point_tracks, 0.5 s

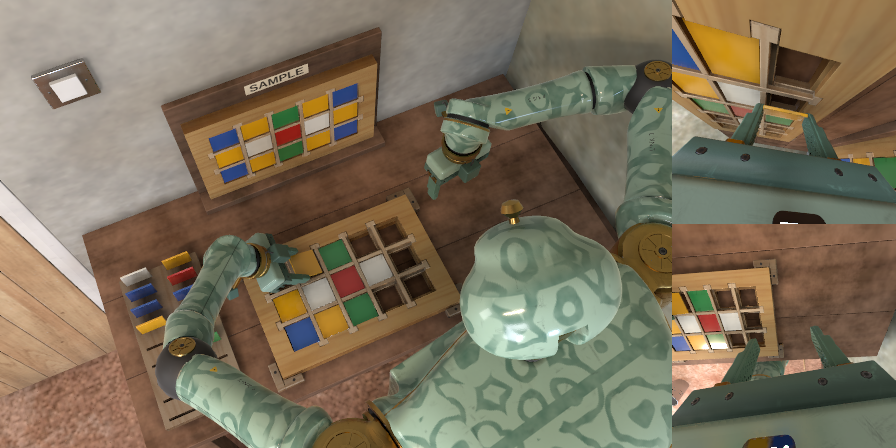R 219 -81 1310, 1 42 91, 84 -50 22, 72. L -81 86 1428, 58 10 81, -40 -83 39, 55. Base. Camera 1384, -2 -42 -91
0: (458.8, 148.3, 1.201)
1: (430.1, 192.6, 1.300)
2: (468.6, 169.3, 1.320)
10: (257.9, 260.8, 1.331)
11: (289.4, 249.1, 1.443)
12: (303.1, 279.7, 1.413)
base: (0.000, 0.000, 0.000)

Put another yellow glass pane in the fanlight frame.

0: (458.8, 148.4, 1.201)
1: (430.1, 192.7, 1.299)
2: (468.6, 169.4, 1.320)
10: (259.8, 262.5, 1.342)
11: (292.2, 252.6, 1.452)
12: (304.0, 278.8, 1.426)
